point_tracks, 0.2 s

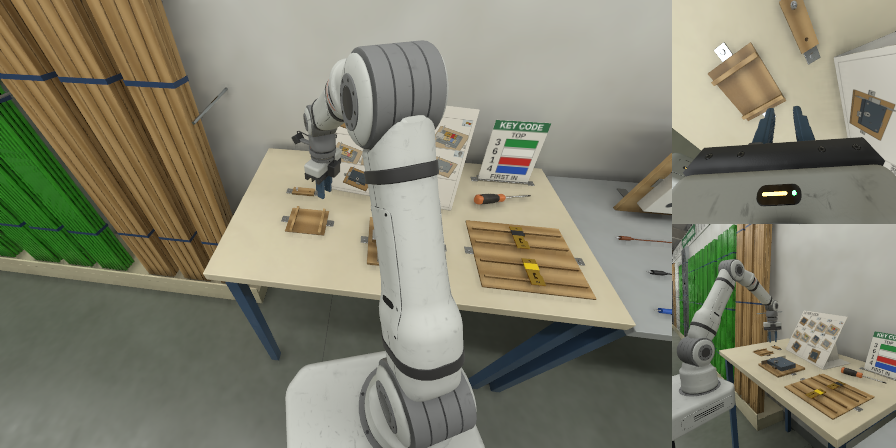R -34 -98 808, 1 66 75, 53 -64 55, 26. Base. Camera 1506, 0 -66 -75
0: (321.9, 155.8, 0.718)
1: (319.4, 194.4, 0.795)
2: (327.9, 185.6, 0.821)
base: (0.000, 0.000, 0.000)

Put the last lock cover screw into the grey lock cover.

0: (308.1, 147.9, 0.742)
1: (306.3, 185.8, 0.821)
2: (316.2, 178.1, 0.844)
